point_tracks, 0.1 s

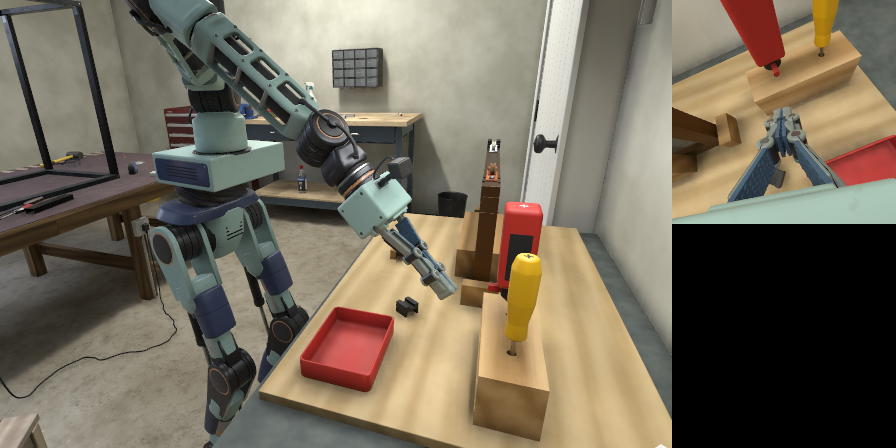R 155 88 585, 63 77 -8, -50 33 -80, 0. Camera 398, -3 -94 -35
0: (388.4, 219.9, 0.594)
1: (442.7, 280.4, 0.593)
2: (438.7, 286.5, 0.577)

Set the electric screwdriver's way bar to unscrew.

0: (390.7, 224.0, 0.572)
1: (451.7, 281.3, 0.574)
2: (449.4, 287.9, 0.557)
